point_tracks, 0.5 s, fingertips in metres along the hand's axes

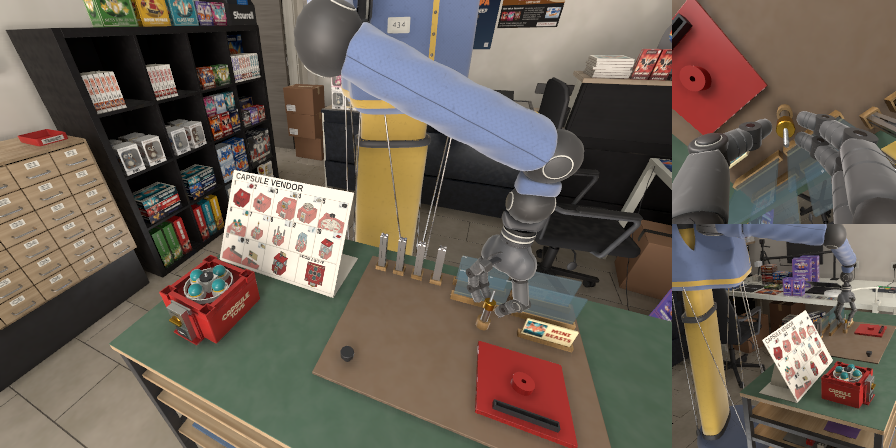R 367 181 717, 1 83 55, -41 -50 76, 31, tips 0 -27 177, 15 26 178, -15 26 178. Base. Camera 650, -2 -84 -55
0: (506.1, 260.6, 0.651)
1: (499.8, 307.4, 0.697)
2: (482.4, 292.5, 0.736)
3 thumb: (0.000, -0.027, 0.177)
4 index: (0.015, 0.026, 0.178)
5 middle: (-0.015, 0.026, 0.178)
base: (0.000, 0.000, 0.000)

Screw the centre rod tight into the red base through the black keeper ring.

0: (505.4, 262.4, 0.653)
1: (496.5, 306.7, 0.705)
2: (484.5, 296.3, 0.732)
3 thumb: (0.000, -0.020, 0.176)
4 index: (0.015, 0.020, 0.178)
5 middle: (-0.015, 0.019, 0.178)
